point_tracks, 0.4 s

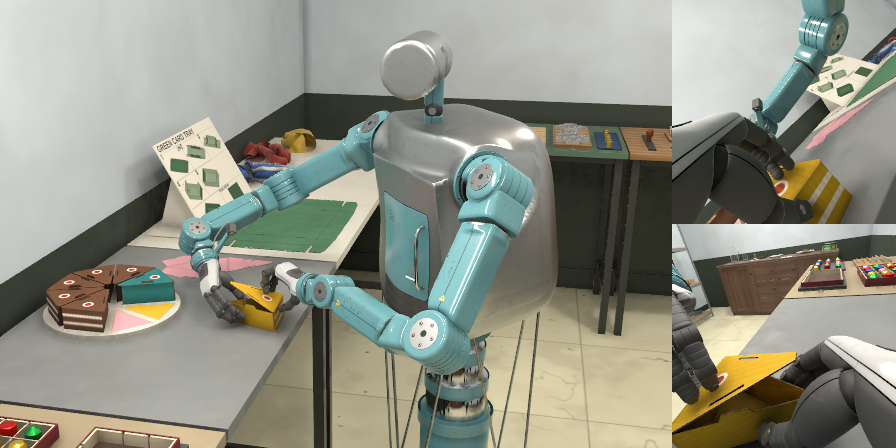R -207 191 1878, 72 69 4, -28 35 -89, 31, tips 15 23 124, 21 70 126, 4 67 125. L -129 160 1861, -42 58 70, 51 79 -34, 35, tips 16 -21 125, 21 -71 126, 4 -71 125. Base. Camera 1598, 0 -95 -31
0: (201.6, 271.9, 1.873)
1: (245.5, 304.6, 1.900)
2: (236.7, 314.7, 1.855)
3: (0.015, 0.023, 0.124)
4: (0.021, 0.070, 0.126)
5: (0.004, 0.067, 0.125)
10: (297.3, 266.7, 1.777)
11: (282.0, 306.8, 1.852)
12: (269.8, 286.2, 1.871)
13: (0.016, -0.021, 0.125)
14: (0.021, -0.071, 0.126)
15: (0.004, -0.071, 0.125)
base: (0.000, 0.000, 0.000)

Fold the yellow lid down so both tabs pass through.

0: (201.9, 272.0, 1.873)
1: (245.6, 304.8, 1.899)
2: (237.2, 314.5, 1.856)
3: (0.016, 0.024, 0.123)
4: (0.021, 0.069, 0.126)
10: (293.4, 266.7, 1.778)
11: (278.0, 306.5, 1.853)
12: (266.2, 286.5, 1.871)
13: (0.015, -0.023, 0.124)
15: (0.004, -0.071, 0.126)
